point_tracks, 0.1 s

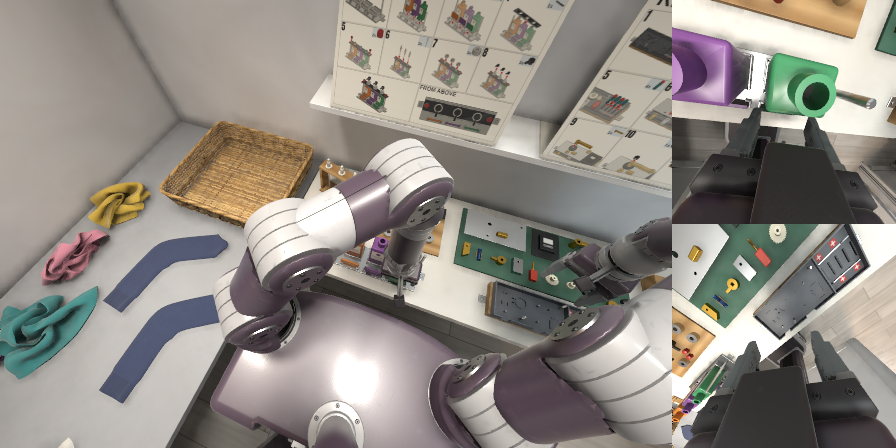R 524 142 621, 0 50 86, 59 70 -40, 74. L 186 153 782, 19 40 90, 93 23 -30, 63. Base. Camera 823, 0 -51 -86
0: (609.7, 265.5, 0.518)
1: (545.1, 269.1, 0.640)
2: (583.4, 301.4, 0.603)
10: (400.4, 265.4, 0.675)
11: (414.0, 280.3, 0.770)
12: (385.4, 272.0, 0.795)
base: (0.000, 0.000, 0.000)

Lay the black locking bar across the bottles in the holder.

0: (609.7, 265.6, 0.518)
1: (545.2, 269.3, 0.640)
2: (583.5, 301.6, 0.602)
10: (401.5, 261.3, 0.656)
11: (415.7, 277.6, 0.750)
12: (386.2, 269.4, 0.776)
